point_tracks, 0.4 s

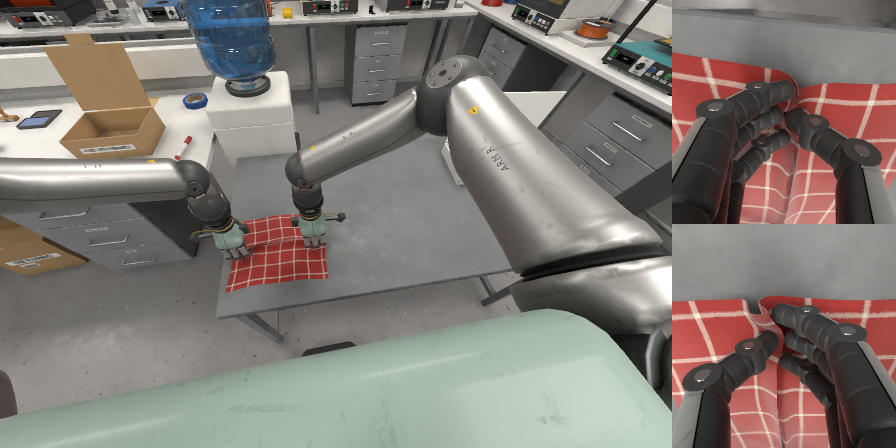R -68 53 731, 1 56 83, 17 81 -56, 4, tips 0 -14 145, 23 1 147, 0 8 146, -23 2 147. L -295 85 709, 0 56 83, -16 -81 56, 1, tips 0 10 144, 23 -2 145, 0 -8 146, -23 0 146. Base. Head -10 55. Camera 1428, 0 -57 -82
0: (310.7, 217.7, 0.632)
1: (313.8, 236.0, 0.738)
2: (314.6, 242.3, 0.725)
3: (0.000, -0.014, 0.145)
4: (0.023, 0.001, 0.147)
5: (0.000, 0.008, 0.146)
6: (-0.023, 0.002, 0.147)
10: (226.6, 229.3, 0.610)
11: (242.0, 246.8, 0.715)
12: (241.6, 252.7, 0.703)
13: (0.000, 0.010, 0.144)
14: (0.023, -0.002, 0.145)
15: (0.000, -0.008, 0.146)
16: (-0.023, 0.000, 0.146)
base: (0.000, 0.000, 0.000)
head: (-0.174, 0.961)

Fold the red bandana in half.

0: (311.0, 218.5, 0.637)
1: (314.2, 237.3, 0.741)
2: (315.0, 242.5, 0.730)
3: (0.000, 0.012, 0.132)
4: (0.023, -0.012, 0.140)
5: (0.000, -0.006, 0.140)
6: (-0.023, -0.008, 0.140)
10: (226.7, 230.0, 0.613)
11: (242.1, 247.7, 0.717)
12: (241.6, 253.2, 0.706)
13: (0.000, -0.013, 0.132)
14: (0.023, 0.008, 0.140)
15: (0.000, 0.006, 0.140)
16: (-0.023, 0.012, 0.139)
